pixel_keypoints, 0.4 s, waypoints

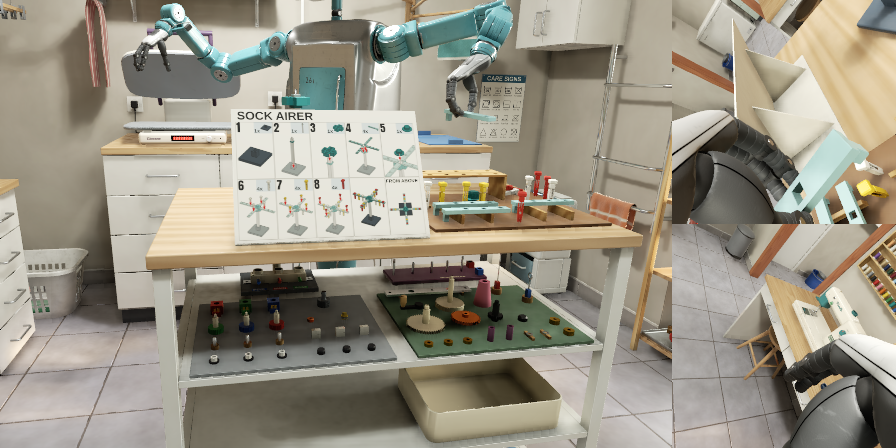R -657 -565 1844, -2 96 27, -59 21 -78, 96, tips 15 -12 123, 21 106 124, 4 106 125. L 323 -285 1284, 10 99 10, 90 -14 42, 19, tips 15 -29 124, 24 -63 125, 6 -63 125. Base. Camera 1208, 2 -96 -27

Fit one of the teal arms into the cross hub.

R317214500 L589220514594292505584292519t501485496i499507498m500507497
